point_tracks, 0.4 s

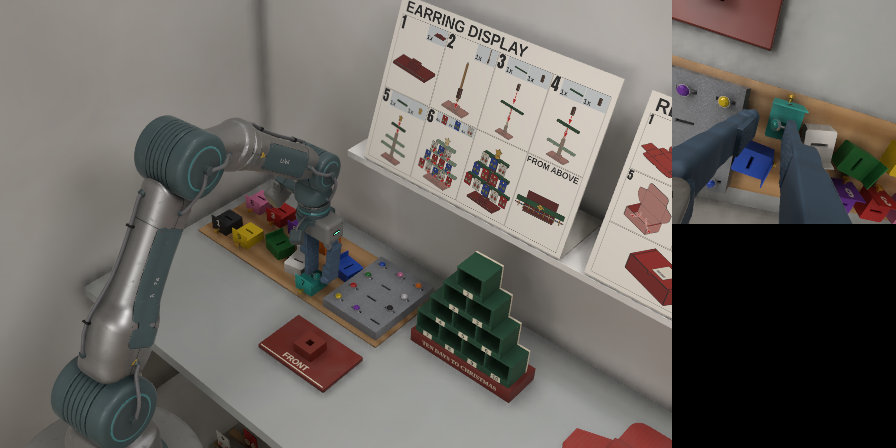R -45 89 1863, -2 79 62, -73 -43 53, 32. Base. Camera 1277, 0 -78 -62
0: (312.9, 220.1, 1.789)
1: (322.1, 272.8, 1.849)
2: (303.7, 261.0, 1.877)
base: (0.000, 0.000, 0.000)

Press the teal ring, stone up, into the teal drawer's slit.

0: (312.0, 218.6, 1.789)
1: (321.2, 271.4, 1.850)
2: (302.8, 259.6, 1.878)
